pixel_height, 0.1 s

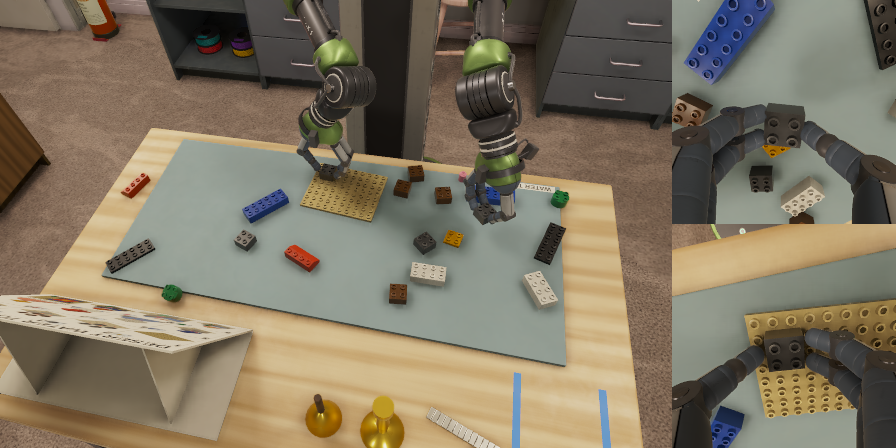R -69 777 743, 4 100 -1, 94 -4 -33, 34, tips 0 -25 144, 12 26 146, -12 26 146. L 239 739 578, 0 100 0, 43 0 -90, 25, tips 0 21 144, 12 -21 146, -12 -21 146. Base. Camera 816, -5 80 60, 100 6 0

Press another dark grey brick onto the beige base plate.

R323161063500494500503t500498501i500501500m500501500 L451195081501522501485t500471487i500529487m500529487 B500500500
